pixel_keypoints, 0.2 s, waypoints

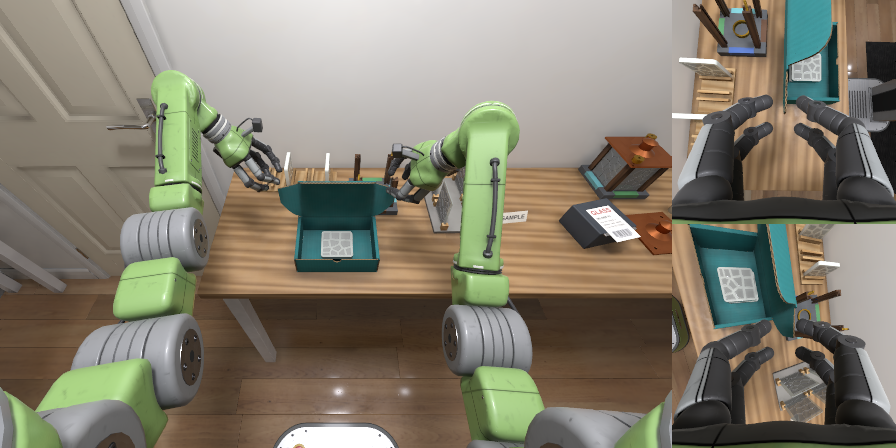R 142 -94 691, -34 18 92, 13 -96 23, 26, tips 18 -21 146, 18 21 147, -18 21 146, -18 -21 147. L -160 -116 749, 56 52 65, 0 78 -62, 25, tips 18 21 147, 18 -21 146, -18 -21 147, -18 21 147. Base. Head 0 52. Camera 1553, 0 -62 -78

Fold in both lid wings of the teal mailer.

R603395539565445518566423524t500501500i500500500m500500500r500500500 L397379500433436503435421497t500500500i500500500m500500500r500500500 B500500500
